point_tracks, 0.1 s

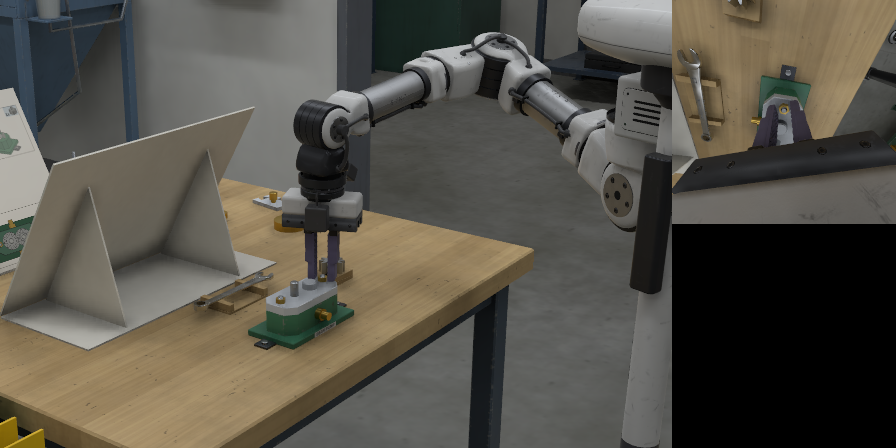R -20 70 1666, 0 95 33, 98 7 -20, 19. Base. Camera 683, 0 -94 -33
0: (321.5, 193.3, 1.627)
1: (308.8, 269.2, 1.670)
2: (334.1, 271.4, 1.662)
base: (0.000, 0.000, 0.000)

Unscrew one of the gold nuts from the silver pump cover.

0: (321.5, 193.5, 1.627)
1: (314.9, 269.9, 1.668)
2: (328.0, 271.0, 1.664)
